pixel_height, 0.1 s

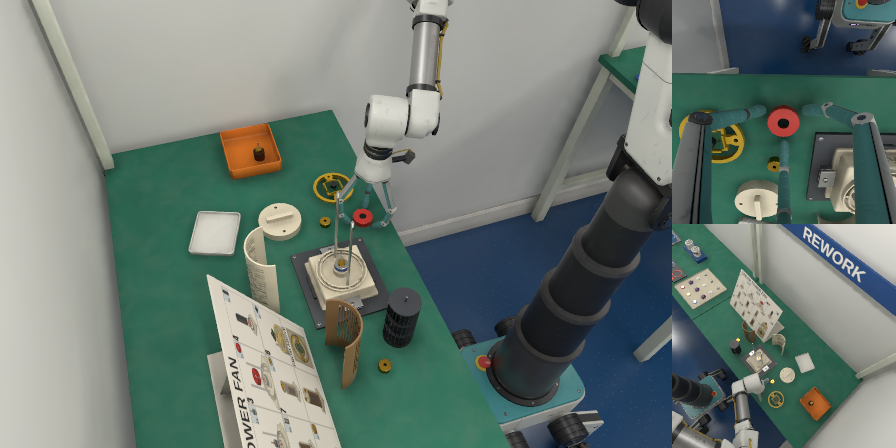R 90 966 807, -8 100 -3, -17 -4 -98, 59, tips 0 -36 200, 31 18 199, -31 18 199. Base. Camera 979, 2 78 63, 100 -3 0

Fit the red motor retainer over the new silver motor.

R362216013500500500491t500505500i496498500m504498500 B500500500
